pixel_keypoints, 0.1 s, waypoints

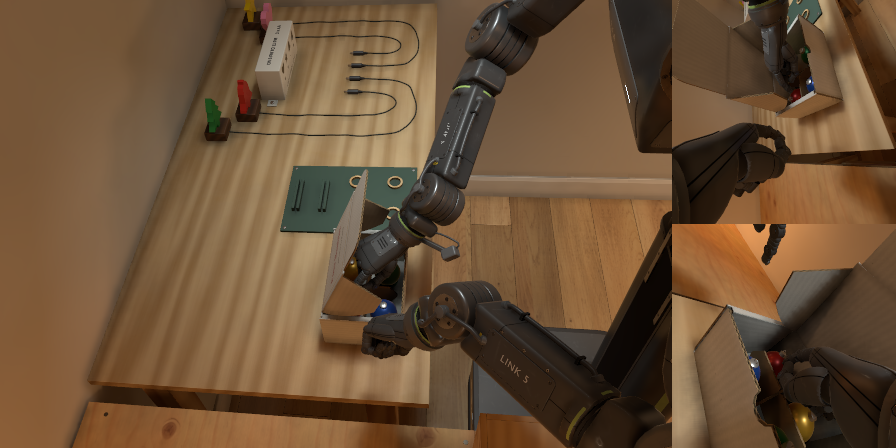R 65 104 1102, -8 60 79, -90 29 -31, 0, tips 27 66 79, 24 92 102, 4 34 54, -9 32 49, -19 31 46. L 69 207 899, -24 87 43, 57 49 -66, 0, tips 28 -66 79, 24 -93 102, 5 -34 53, -9 -32 49, -19 -31 46. Base. Camera 983, -10 -62 -78

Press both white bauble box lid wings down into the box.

R544527500540582500530588500t500501500i500500500m500499501r500500500l500500500 L570610500t500500499i500501499m500500500r500500500l500500500 B500500500
